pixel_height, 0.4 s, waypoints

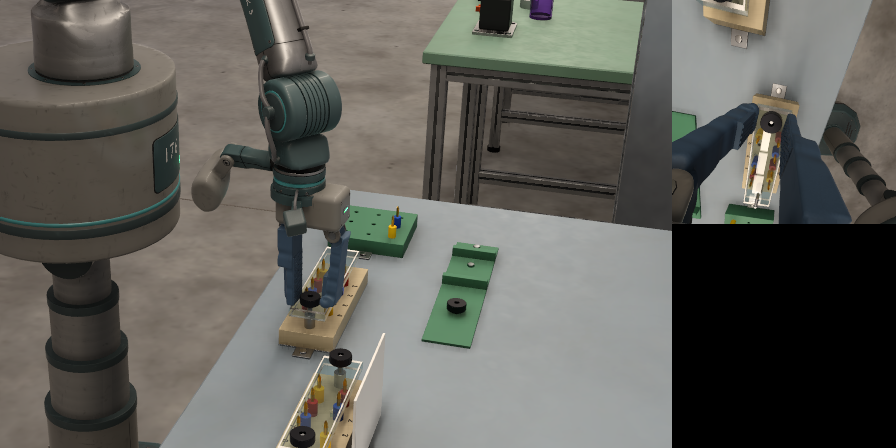R -28 682 1245, 1 100 -1, -94 1 33, 33. Camera 752, 1 43 91, 100 -3 0

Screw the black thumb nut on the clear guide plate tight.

R299297067499423500490
